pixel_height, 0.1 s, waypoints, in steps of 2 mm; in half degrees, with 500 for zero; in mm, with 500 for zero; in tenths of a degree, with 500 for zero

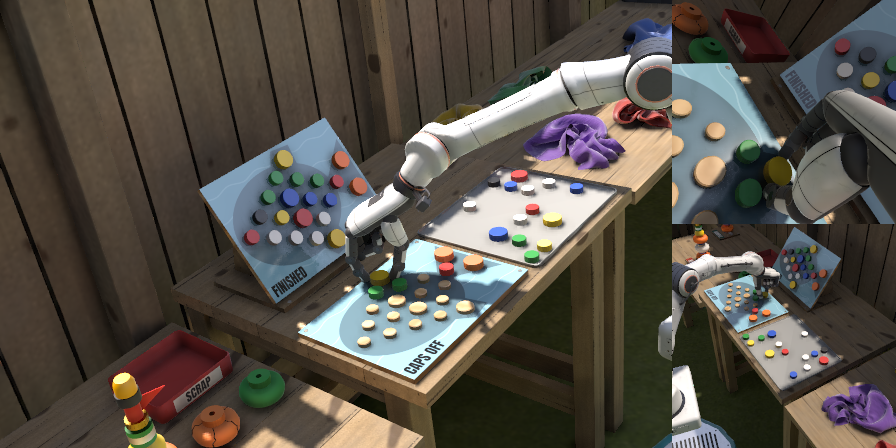R -55 911 1450, 0 100 0, -99 0 16, 22, tips 21 37 176, 22 97 178, 9 64 89, -14 60 80, -31 60 72. Base. Camera 1764, -8 47 88, 99 16 0

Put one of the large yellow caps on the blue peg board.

R378270429501500500502t500498500i500503500m500500500r500501500l501499501 B500500500
